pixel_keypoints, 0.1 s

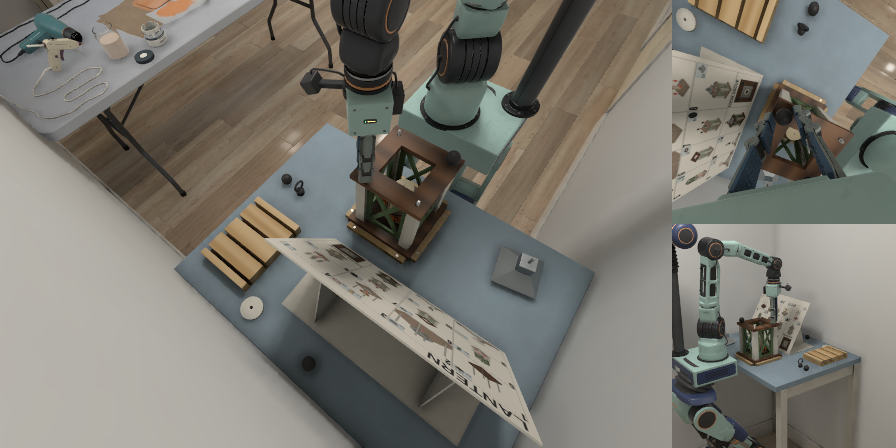R 53 -112 597, 5 46 88, -4 -88 47, 34. Base. Camera 698, -6 -46 -88

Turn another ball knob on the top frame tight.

R529335500531414514524403486 B500500500
